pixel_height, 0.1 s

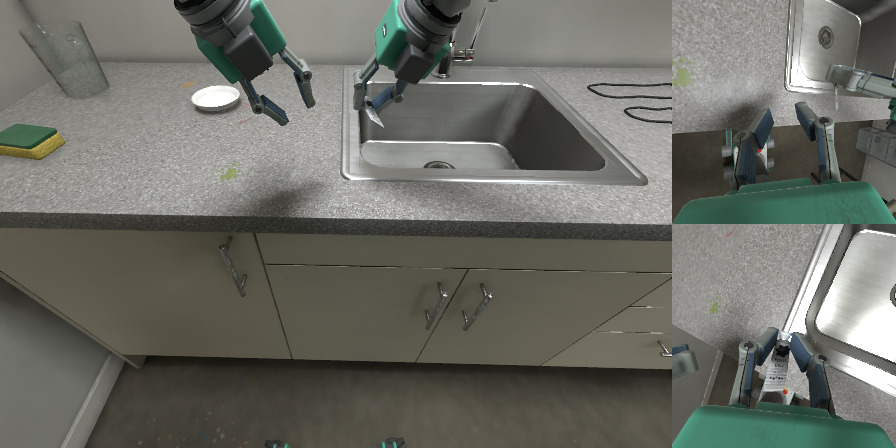R 49 214 446, -38 86 34, 92 35 15, 17. L -57 188 384, 37 86 35, 85 -46 24, 30. Base. Camera 488, 0 74 68, 100 0 0

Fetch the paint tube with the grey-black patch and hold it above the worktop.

R367101275500500500495 L292104301500500500500 B529523525
